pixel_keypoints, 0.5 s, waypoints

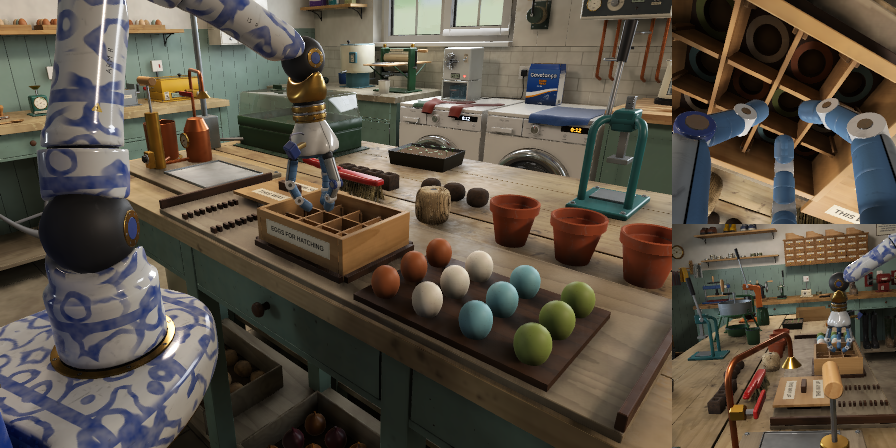R -30 -42 893, 10 94 33, -64 -19 74, 29, tips 0 -23 147, 19 11 147, -19 11 147. Base. Camera 386, -2 -93 -36

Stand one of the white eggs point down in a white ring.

R524382286544509279527483333t500487500i513507500m487507500 B500500500
